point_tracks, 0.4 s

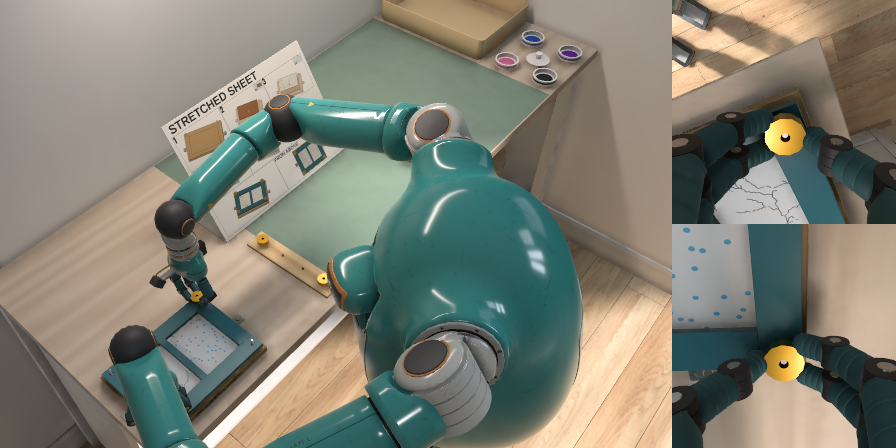R -288 148 1409, 2 67 74, -77 -46 43, 17, tips 0 -19 145, 12 14 146, -12 15 146. L -310 351 1228, 2 68 74, -91 31 -26, 18, tips 0 21 145, 12 -15 146, -12 -13 146. Base. Camera 1990, -2 -67 -74
0: (185.4, 258.1, 1.320)
1: (201.9, 299.1, 1.401)
2: (189.8, 290.1, 1.417)
3: (0.000, -0.019, 0.145)
4: (0.012, 0.014, 0.146)
5: (-0.012, 0.015, 0.146)
10: (148.7, 384.2, 1.139)
11: (152.9, 421.6, 1.223)
12: (173.4, 413.5, 1.233)
13: (0.000, 0.021, 0.145)
14: (0.012, -0.015, 0.146)
15: (-0.012, -0.013, 0.146)
base: (0.000, 0.000, 0.000)

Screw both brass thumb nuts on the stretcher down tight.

0: (185.3, 258.2, 1.319)
1: (195.1, 298.9, 1.401)
2: (196.4, 290.3, 1.416)
3: (0.000, -0.003, 0.138)
4: (0.012, 0.001, 0.141)
5: (-0.012, 0.002, 0.141)
10: (148.5, 384.6, 1.139)
11: (157.3, 415.4, 1.231)
12: (167.4, 420.6, 1.224)
13: (0.000, 0.000, 0.136)
14: (0.012, 0.004, 0.138)
15: (-0.012, 0.003, 0.140)
